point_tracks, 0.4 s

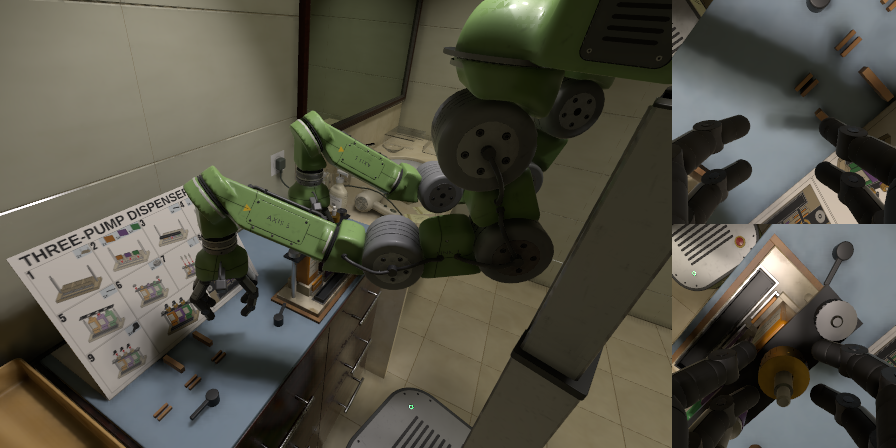R -71 31 824, -8 85 52, -95 8 -29, 38, tips 19 -27 147, 18 28 146, -18 27 146, -18 -27 147. L -219 166 687, -8 85 52, -97 6 -24, 48, tips 18 32 147, 18 -32 146, -18 -32 147, -18 32 147. Base. Camera 650, 8 -85 -52
0: (307.9, 191.7, 0.762)
1: (317.4, 234.8, 0.833)
2: (294.0, 237.1, 0.816)
3: (0.019, -0.027, 0.147)
4: (0.018, 0.028, 0.146)
5: (-0.018, 0.027, 0.146)
6: (-0.018, -0.027, 0.147)
10: (221.0, 257.7, 0.624)
11: (209.1, 306.7, 0.679)
12: (244.2, 302.7, 0.696)
13: (0.018, 0.032, 0.147)
14: (0.018, -0.032, 0.146)
15: (-0.018, -0.032, 0.147)
16: (-0.018, 0.032, 0.147)
base: (0.000, 0.000, 0.000)

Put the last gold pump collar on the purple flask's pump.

0: (308.1, 190.8, 0.760)
1: (317.3, 234.1, 0.831)
2: (294.4, 236.3, 0.814)
3: (0.018, -0.026, 0.147)
4: (0.018, 0.026, 0.146)
6: (-0.018, -0.026, 0.146)
10: (221.7, 257.1, 0.626)
11: (209.7, 306.0, 0.680)
12: (244.8, 302.0, 0.697)
16: (-0.018, 0.032, 0.146)
